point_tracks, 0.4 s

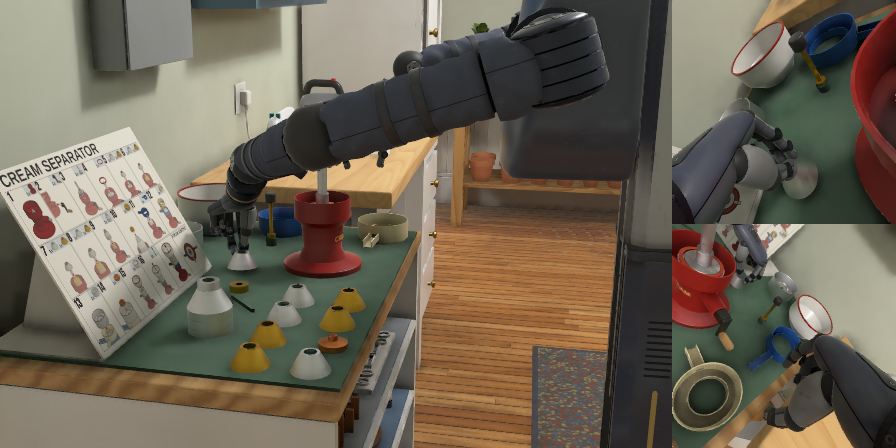R 59 -132 1783, 0 96 28, -98 6 -21, 37, tips 15 11 125, 15 83 126, 7 43 74, -10 40 66, -21 39 60. L -182 49 1587, -1 95 31, 46 28 -84, 0, tips 14 -39 124, 24 -52 125, 6 -55 124, -10 -40 62, -21 -40 57. Base. Camera 517, 0 -96 -27
0: (363.0, 105.0, 1.750)
1: (375.5, 160.5, 1.789)
2: (349.6, 161.8, 1.777)
3: (0.015, 0.011, 0.125)
4: (0.015, 0.083, 0.126)
5: (0.007, 0.043, 0.074)
6: (-0.010, 0.040, 0.066)
7: (-0.021, 0.039, 0.060)
10: (237.9, 188.2, 1.550)
11: (241.3, 250.7, 1.578)
12: (237.5, 247.4, 1.595)
13: (0.014, -0.039, 0.124)
14: (0.024, -0.052, 0.125)
15: (0.006, -0.055, 0.124)
16: (-0.010, -0.040, 0.062)
17: (-0.021, -0.040, 0.057)
base: (0.000, 0.000, 0.000)

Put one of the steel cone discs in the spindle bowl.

0: (362.9, 105.0, 1.749)
1: (375.4, 160.4, 1.789)
2: (349.6, 161.8, 1.777)
4: (0.016, 0.083, 0.126)
5: (0.007, 0.044, 0.073)
7: (-0.021, 0.040, 0.059)
10: (245.1, 159.5, 1.536)
11: (247.8, 223.0, 1.565)
12: (243.9, 220.0, 1.581)
13: (0.016, -0.048, 0.121)
14: (0.022, -0.045, 0.123)
15: (0.006, -0.051, 0.123)
16: (-0.010, -0.041, 0.058)
17: (-0.021, -0.040, 0.054)
